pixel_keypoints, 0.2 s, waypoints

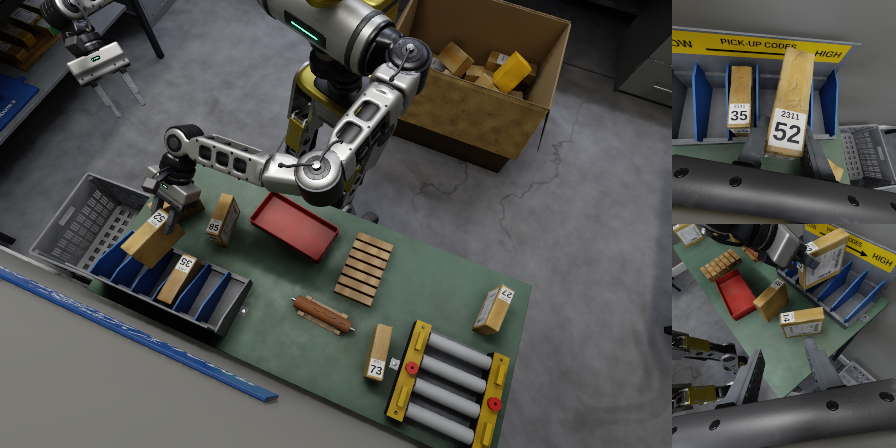R -469 -266 873, 42 81 42, -79 55 -27, 47. L -388 -1 861, -42 79 45, -81 -55 20, 33. Base. Camera 987, 4 -39 -92

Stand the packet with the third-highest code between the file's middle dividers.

R257246500 L334436509318500503335513508 B500500500
